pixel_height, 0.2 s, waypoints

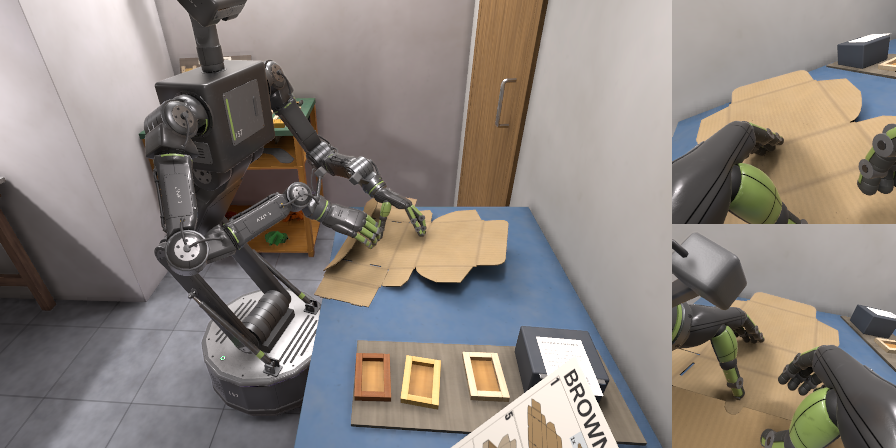R 37 640 936, 37 88 30, 87 -21 -45, 54, tips 15 11 124, 21 79 125, 4 80 125, -12 81 122, -28 82 109. L 142 667 970, 6 88 -48, -93 22 29, 96, tips 18 14 123, 21 -106 124, 4 -106 125, -12 -107 122, -28 -104 102. Base. Camera 694, -3 54 84, 100 6 0

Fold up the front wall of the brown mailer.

R366240036500499502487t501514499i500497499m500498499r500497500l500497500 L399237010501499496500t487495500r500500500 B500500500
